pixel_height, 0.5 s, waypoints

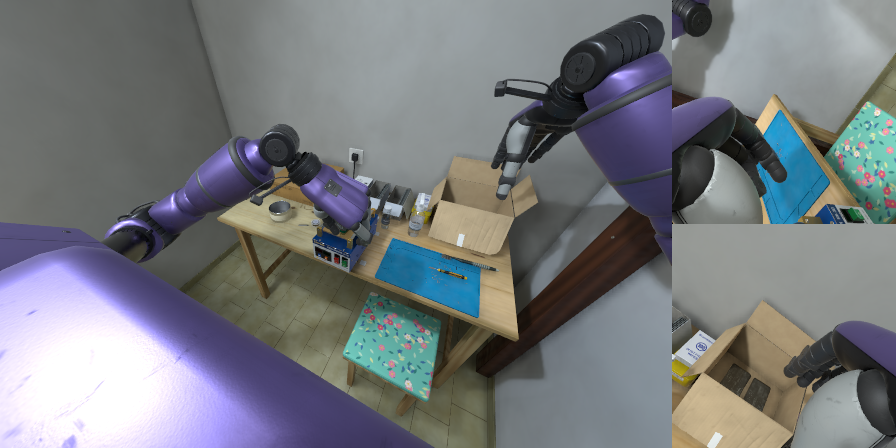R 499 330 612, 0 100 -1, 46 1 89, 168, tips 26 -18 216, 37 182 218, 7 183 219, -22 184 213, -49 181 180. L 34 490 521, 18 93 31, -85 -2 53, 38, tips 27 -37 210, 27 -126 211, 11 -76 130, -17 -70 116, -37 -69 104. Camera 693, 0 65 76, 100 1 0

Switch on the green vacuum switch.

R501175363501500500500 L348265127519498487500t500500500i500500500m500500500r500500499l500500500
